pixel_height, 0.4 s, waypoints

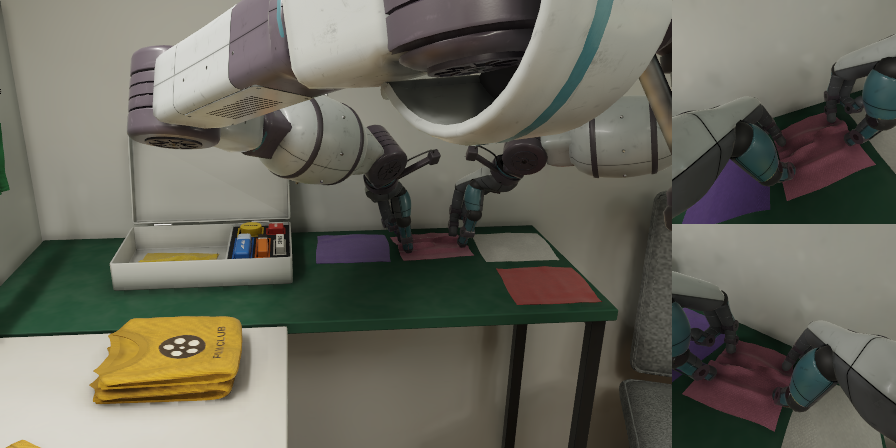R 257 498 1289, -27 96 -8, -15 4 99, 20, tips 21 30 153, 22 86 155, 9 54 93. L 138 498 1260, 28 96 1, 15 -3 -99, 19, tips 21 -31 154, 22 -87 155, 9 -54 93. Base. Camera 519, 0 35 94, 100 1 0

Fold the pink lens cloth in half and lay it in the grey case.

R458234021500500500490t500506500i501492500m499500500 L403240019499500500489t500492500i501507500m500500500 B500500500
